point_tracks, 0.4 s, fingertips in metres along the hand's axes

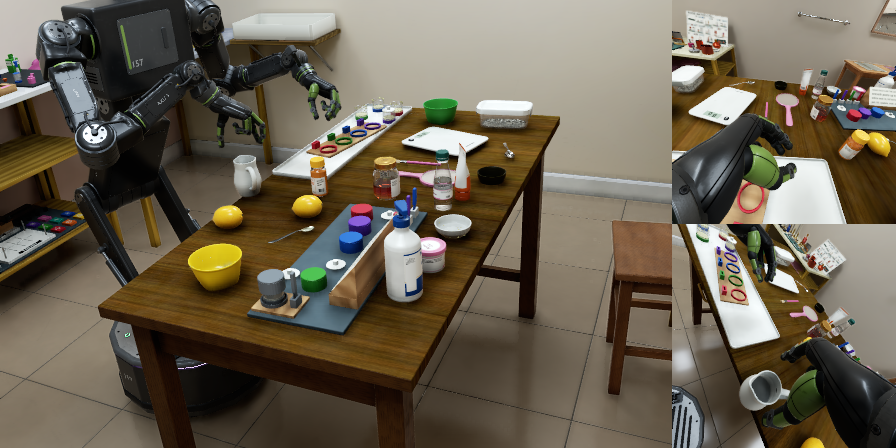R -254 -223 1849, 8 88 47, 98 -15 12, 86, tips 15 -5 124, 23 94 128, 6 98 125, -10 40 66, -21 39 60. L -40 -318 2018, -6 96 -29, -98 0 21, 19, tips 15 -30 124, 24 -64 125, 6 -64 125, -10 -40 66, -21 -39 60. Base. Camera 1514, -9 -89 -45
0: (233.2, 96.3, 1.792)
1: (220.0, 142.3, 1.843)
2: (259.5, 136.8, 1.855)
3 thumb: (0.015, -0.005, 0.124)
4 index: (0.023, 0.094, 0.128)
5 middle: (0.006, 0.098, 0.125)
6 ring: (-0.010, 0.040, 0.066)
7 little: (-0.021, 0.039, 0.060)
10: (324.1, 77.2, 2.052)
11: (314.9, 114.3, 2.022)
12: (327.9, 113.9, 2.014)
13 thumb: (0.015, -0.030, 0.124)
14 index: (0.024, -0.064, 0.125)
15 middle: (0.006, -0.064, 0.125)
16 ring: (-0.010, -0.040, 0.066)
17 little: (-0.021, -0.039, 0.060)
base: (0.000, 0.000, 0.000)

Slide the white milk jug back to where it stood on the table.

0: (235.1, 101.5, 1.805)
1: (221.8, 147.5, 1.851)
2: (261.0, 141.8, 1.867)
4 index: (0.024, 0.098, 0.126)
10: (308.5, 93.5, 2.004)
11: (291.3, 121.0, 1.936)
12: (304.5, 121.2, 1.925)
14 index: (0.024, -0.065, 0.126)
15 middle: (0.006, -0.065, 0.125)
16 ring: (-0.010, -0.040, 0.065)
